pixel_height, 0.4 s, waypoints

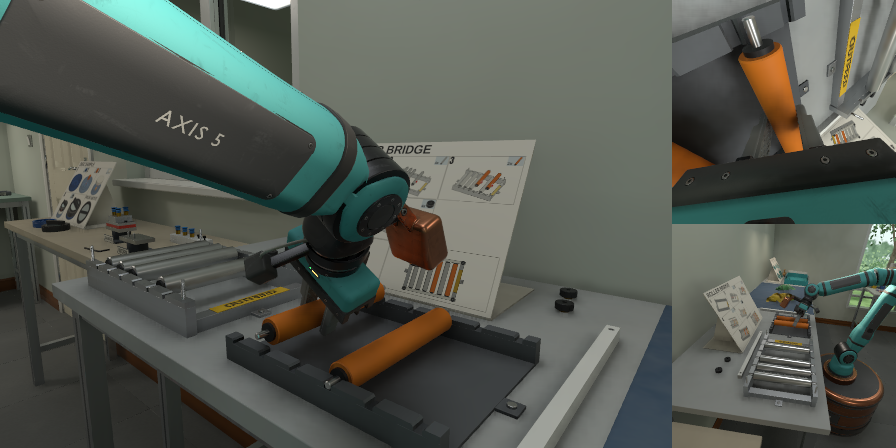R -24 204 532, -17 78 60, -61 -56 56, 32. Camera 248, 0 16 99, 100 1 0

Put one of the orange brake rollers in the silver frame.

R316296064500500500469
